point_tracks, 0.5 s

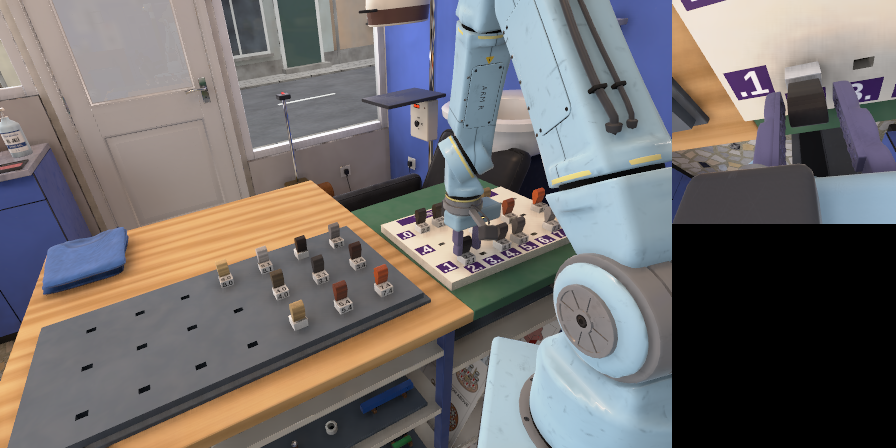R 246 48 774, 10 87 47, 91 -28 31, 34. Base. Camera 495, -10 -87 -48
0: (462.4, 192.1, 0.717)
1: (448.1, 251.3, 0.766)
2: (470.1, 243.3, 0.783)
base: (0.000, 0.000, 0.000)

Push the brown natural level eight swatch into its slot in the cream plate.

0: (425.9, 164.5, 0.690)
1: (413.6, 227.8, 0.739)
2: (437.0, 220.0, 0.756)
